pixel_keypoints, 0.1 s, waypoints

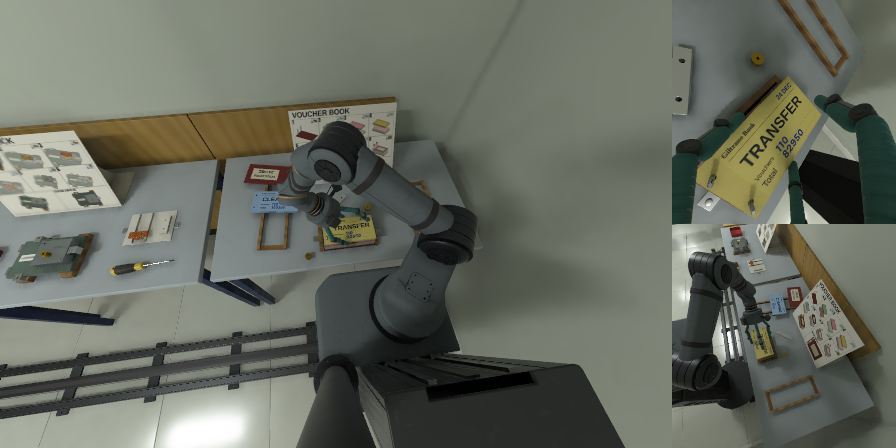R 61 10 829, 60 32 73, 79 -38 -49, 116. Base. Camera 808, 0 -47 -88

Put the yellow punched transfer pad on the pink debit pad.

R495490519502514514529496522
